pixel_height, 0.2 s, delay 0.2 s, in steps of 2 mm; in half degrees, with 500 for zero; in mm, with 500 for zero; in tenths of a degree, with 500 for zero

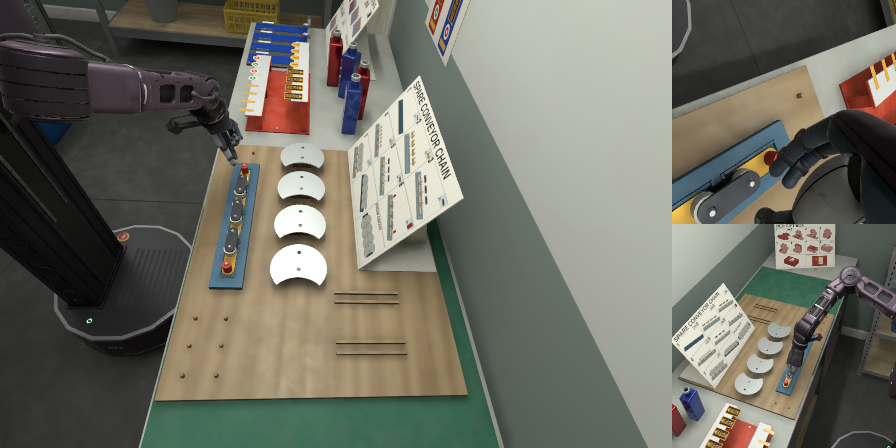R -193 583 638, 38 88 -27, -26 38 89, 24, tips 13 22 104, 20 58 105, 5 58 105, -8 34 55, -18 33 49. Base. Camera 1527, 8 78 61, 99 -11 0

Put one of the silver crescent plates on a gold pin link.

R237176472487464496496t500501500i500498500m500498500r500500500l501500501 B500500500
